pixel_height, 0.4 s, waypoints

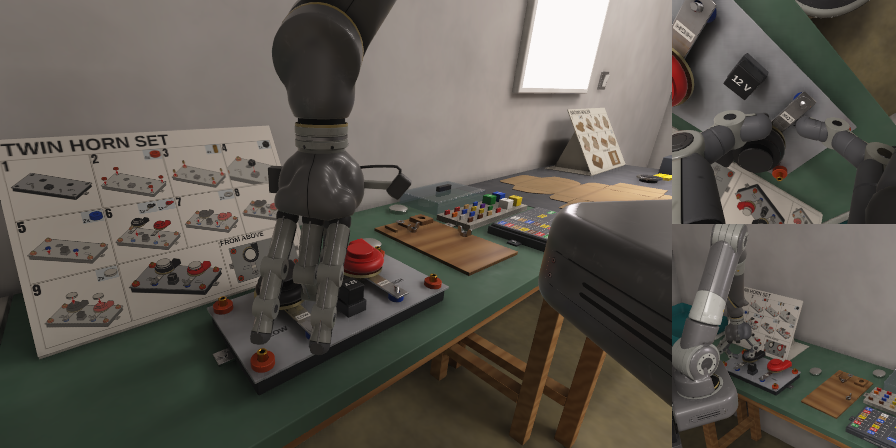R -17 234 396, -1 100 0, -22 0 -97, 22, tips 0 -24 158, 30 123 158, 0 22 160, -30 123 158. Camera 327, 0 36 93, 100 0 0

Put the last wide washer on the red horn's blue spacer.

R357239098499509499500t500499500i500501499m500500500r500501499
